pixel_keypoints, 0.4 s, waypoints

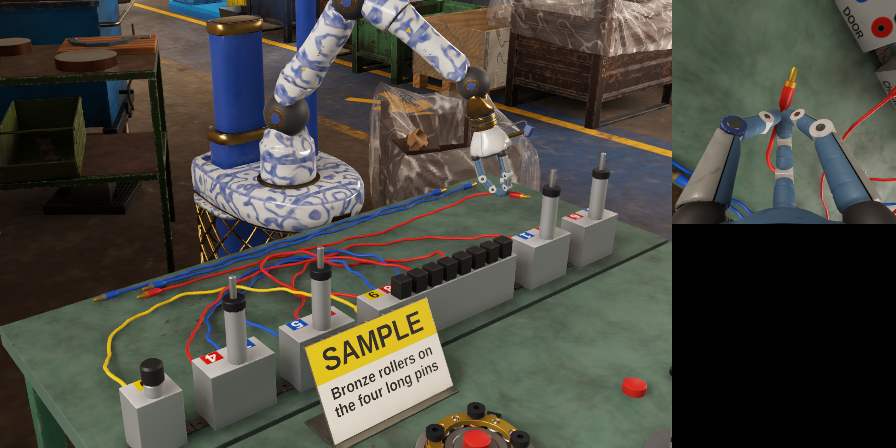R 378 -78 1832, 31 92 26, -54 39 -75, 0, tips 0 -12 147, 5 1 147, -5 3 148. Base. Camera 764, -1 -91 -40

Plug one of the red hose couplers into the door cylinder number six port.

R663382489683454487669464480t500523486i470485475m528483475 B500500500
